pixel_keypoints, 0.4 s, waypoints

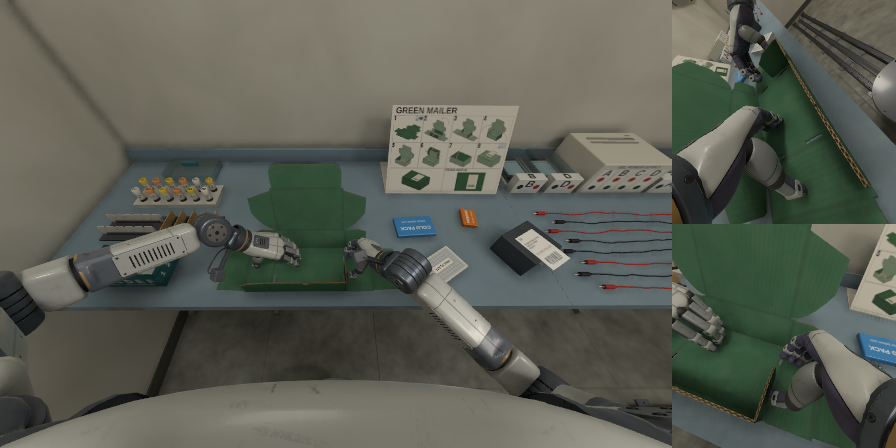R 36 113 671, -50 53 68, 0 -79 61, 51, tips 14 13 124, 21 79 125, 4 79 125, -12 80 122, -28 82 109. L -175 118 698, 1 52 86, -100 8 -3, 96, tips 16 13 122, 21 -106 124, 4 -106 125, -12 -107 122, -28 -104 102. Base. Head 0 52. Camera 636, 0 -62 -79

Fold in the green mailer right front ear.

R556521528527564520525536512t501503500i500500500r500500500l500500500 L432535516422564511460559513t503496501i500501500m501500501r500500500l500500500 B500500500 E499500
